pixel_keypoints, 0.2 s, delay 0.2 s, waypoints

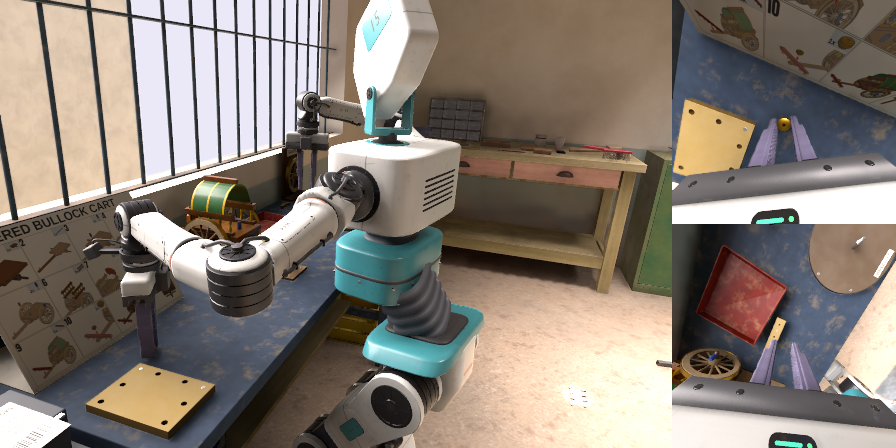R -93 -121 1499, -4 95 30, 100 7 -7, 26. L -360 236 913, -4 95 30, -18 -31 93, 24. Base. Camera 1334, 4 -95 -31

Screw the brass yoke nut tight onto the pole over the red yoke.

R471385500463441500477443500 L309594498315674487313683511 B500500500
